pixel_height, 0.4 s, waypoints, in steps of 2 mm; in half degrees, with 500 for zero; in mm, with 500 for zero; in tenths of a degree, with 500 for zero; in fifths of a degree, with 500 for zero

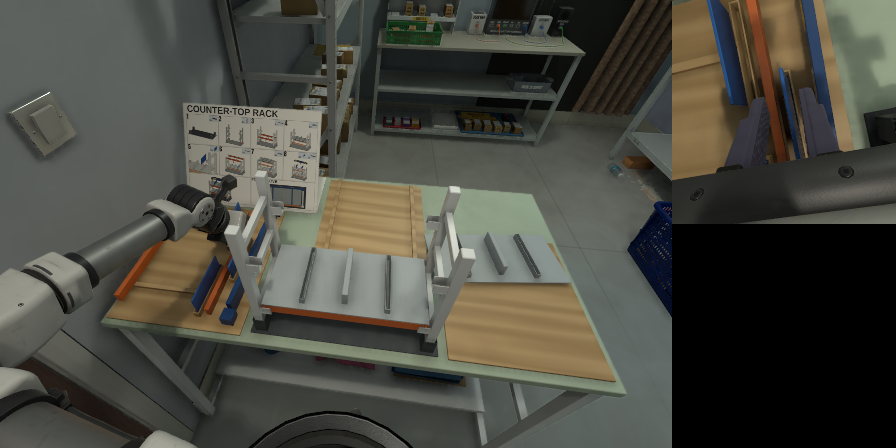R -246 566 548, 7 84 54, 99 0 -14, 27. Base. Head -2 45. Camera 1468, 0 70 71, 100 0 0

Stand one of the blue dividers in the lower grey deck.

R242239426501501500500 B500500500 E500501
